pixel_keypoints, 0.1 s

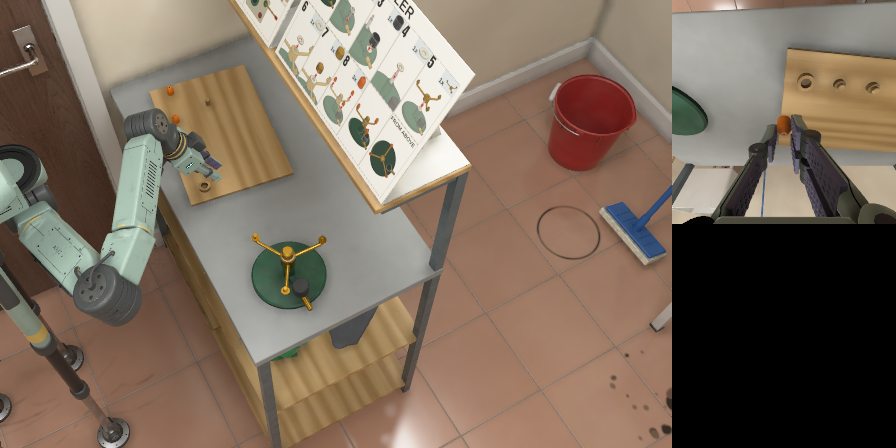R -282 -120 1822, 40 30 86, -45 -76 47, 17. Base. Camera 1601, 2 -53 -85

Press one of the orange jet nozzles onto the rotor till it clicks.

R357411481388448482386438478 B500500500
